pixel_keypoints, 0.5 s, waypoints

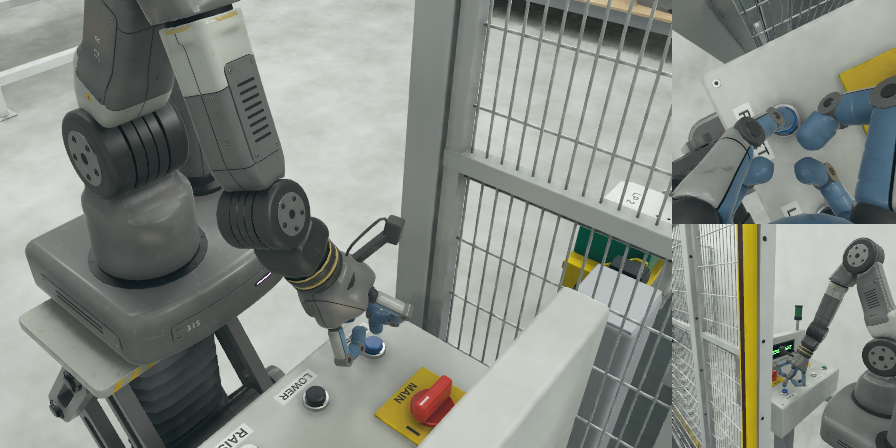R 44 118 798, 48 55 68, -27 83 -48, 6, tips 0 0 123, 20 0 91, 0 20 91, -19 0 91. Camera 1568, 0 -80 -60

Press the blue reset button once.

R485585511540643511533679508t500500500i500500500m500500500r500500500
